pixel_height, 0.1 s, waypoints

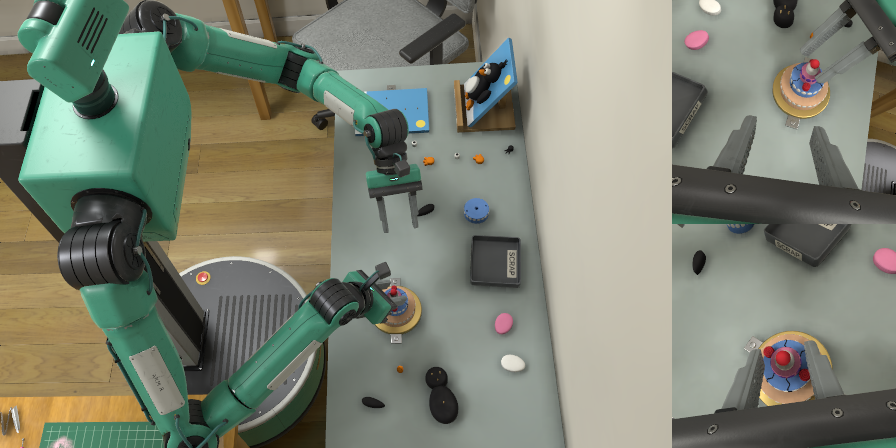R -41 1419 662, 51 75 42, 64 0 -77, 40. L -18 1360 794, 8 75 -66, -99 0 -12, 52. Base. Camera 1521, -10 86 51, 99 11 0

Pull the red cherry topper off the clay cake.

R393291098500500499460 L399224161500500500499 B499500500
